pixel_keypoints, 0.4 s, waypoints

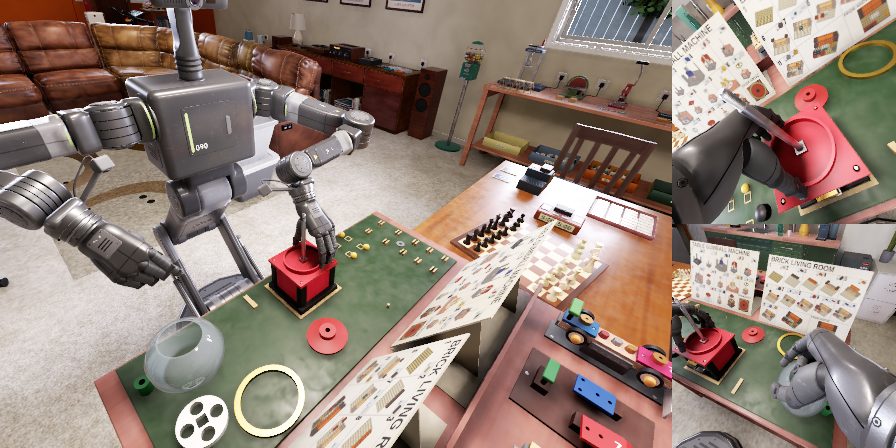R -315 79 598, 29 44 85, 78 41 -48, 14, tips 15 26 124, 15 68 126, 6 43 74, -10 41 66, -21 39 59. L -68 76 816, -15 84 53, -72 -45 52, 88, tips 15 9 124, 21 -97 125, 4 -91 125, -12 -87 122, -27 -88 110. Base. Camera 680, 7 -80 -59

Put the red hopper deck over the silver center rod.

R279542480327568490342589475t500486500i500513500m500500500r500500500l500501499 L478483501462528497486556505t500501500i500499500m500499500r500499500l500499499 B500500500
